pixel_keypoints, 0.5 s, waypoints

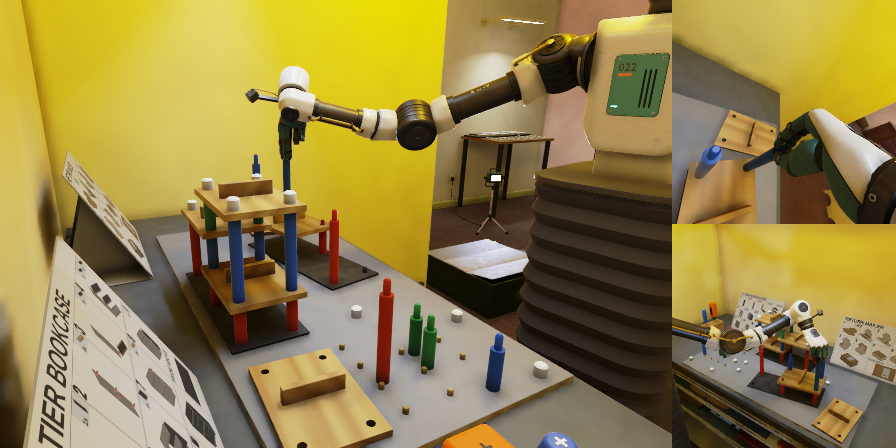R -138 -191 1255, -3 93 37, -15 -37 92, 2, tips 16 38 124, 24 56 125, 6 55 125, -10 43 56, -22 42 51. Base. Camera 450, 1 -96 -30

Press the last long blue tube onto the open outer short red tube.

R449317493450386483450380504t499486500i499515500m500516500r500498506l500498504 B500500500
